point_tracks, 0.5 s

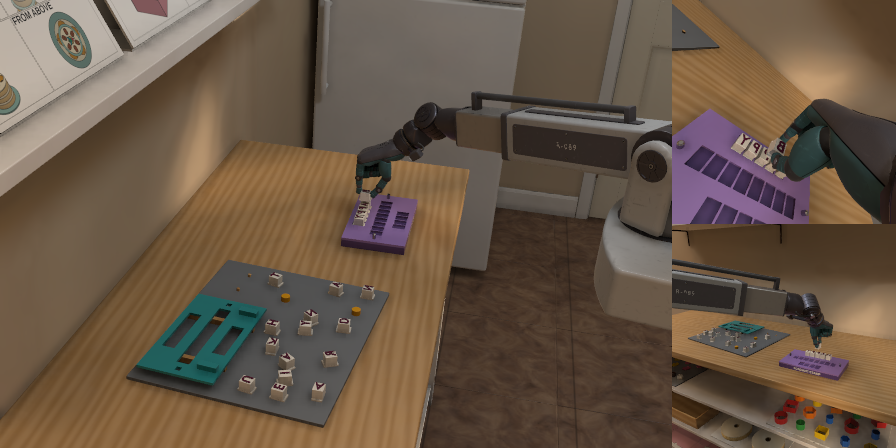R 72 -78 2047, -18 86 47, -96 -26 12, 1, tips 15 32 122, 15 65 123, 7 32 71, -8 28 65, -17 31 57. Base. Camera 1753, 5 -89 -46
0: (376.0, 143.0, 1.991)
1: (370.2, 190.8, 2.046)
2: (361.5, 188.5, 2.049)
3: (0.015, 0.032, 0.122)
4: (0.015, 0.065, 0.123)
5: (0.007, 0.032, 0.071)
6: (-0.008, 0.028, 0.065)
7: (-0.017, 0.031, 0.057)
base: (0.000, 0.000, 0.000)

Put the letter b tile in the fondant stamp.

0: (397.5, 137.8, 2.059)
1: (391.2, 184.2, 2.114)
2: (383.1, 182.2, 2.116)
3: (0.016, 0.043, 0.118)
4: (0.016, 0.056, 0.121)
6: (-0.008, 0.028, 0.064)
7: (-0.016, 0.031, 0.057)
